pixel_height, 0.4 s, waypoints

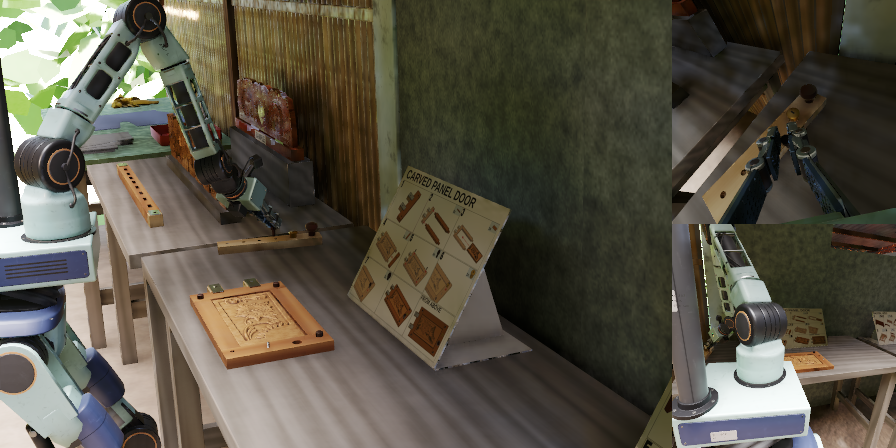R -190 606 2276, 37 64 68, 88 0 -48, 12. Base. Camera 686, -1 26 96, 100 5 0

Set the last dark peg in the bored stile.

R280234082500524500495 B500500500
